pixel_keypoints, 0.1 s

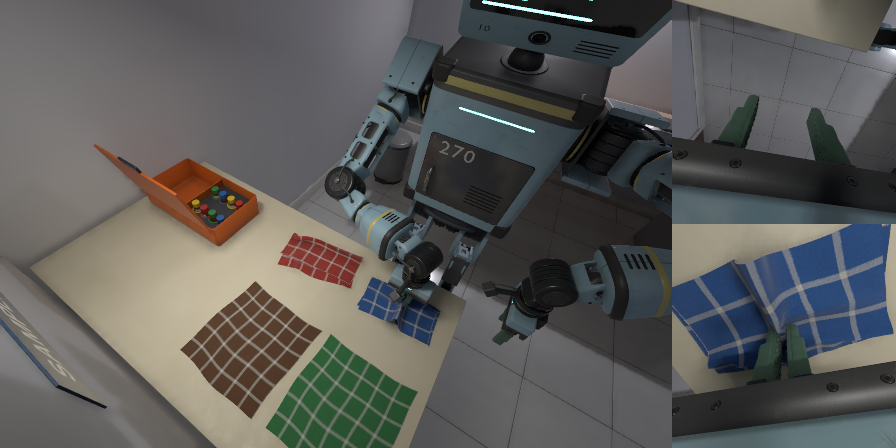R 196 223 893, -7 66 75, -84 -44 31, 8. L 398 251 735, -6 67 74, 54 -60 59, 54. Base. Camera 831, 6 -67 -74

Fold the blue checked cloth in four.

R579571474571608478564603475 L689619501 B500500500
